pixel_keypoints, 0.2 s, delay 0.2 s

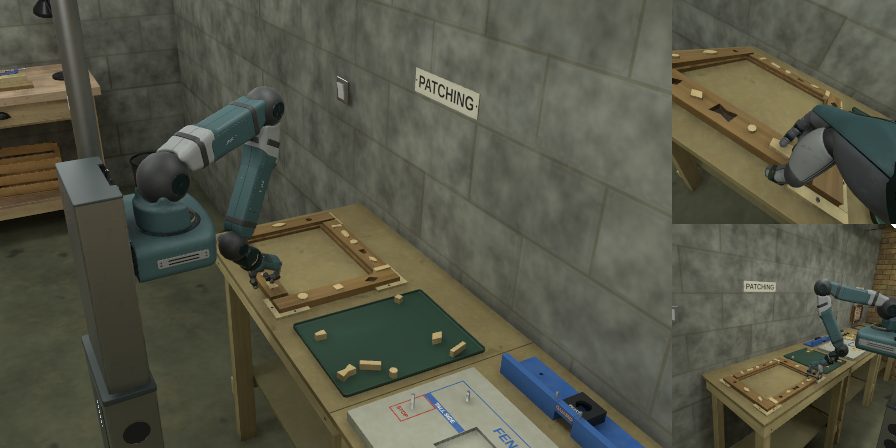R -203 165 1938, -17 71 69, 86 -23 45, 20, tips 15 22 124, 15 71 125, 6 43 74. Base. Camera 1073, 0 -89 -46

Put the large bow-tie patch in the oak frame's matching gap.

R437521483425570483441564484t500500500i499501501m500500500 B500500500
